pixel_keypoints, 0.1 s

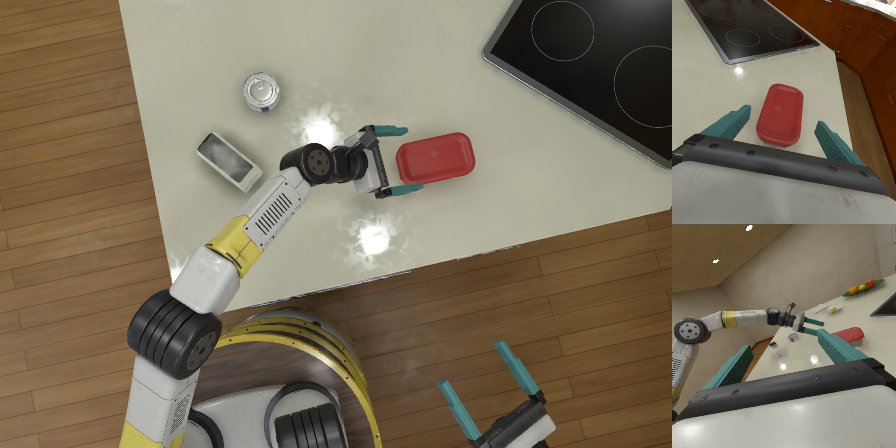R 228 236 830, -52 -84 15, 84 -46 30, 110. L 149 -134 1049, 77 -13 63, 24 96 -10, 110. Camera 2081, 0 -10 -100

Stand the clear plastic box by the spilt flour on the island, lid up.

R678810500606745500666681500 L535407523583447521569360520
